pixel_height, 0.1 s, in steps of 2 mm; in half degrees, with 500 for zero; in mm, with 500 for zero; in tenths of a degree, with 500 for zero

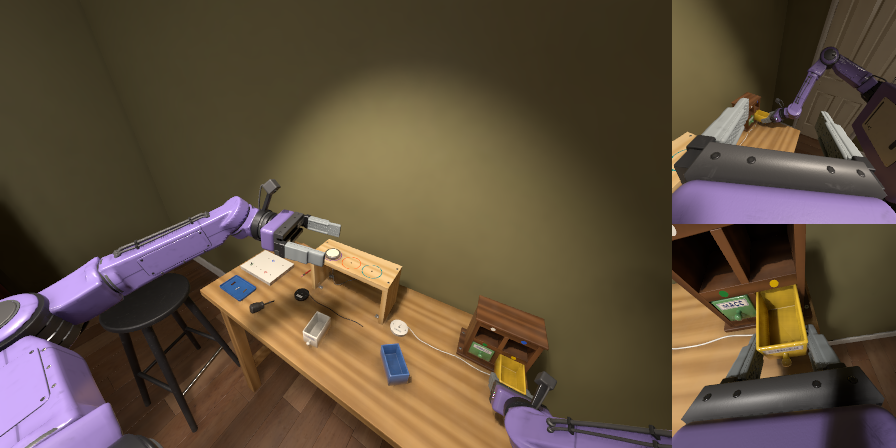R 443 646 295, 45 59 67, 83 0 -55, 59. L -17 253 374, 95 12 -29, -29 0 -96, 94. Base. Camera 1520, 0 49 87, 100 0 0

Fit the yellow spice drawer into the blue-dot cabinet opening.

R508396438500500500490 L326242634 B500500500
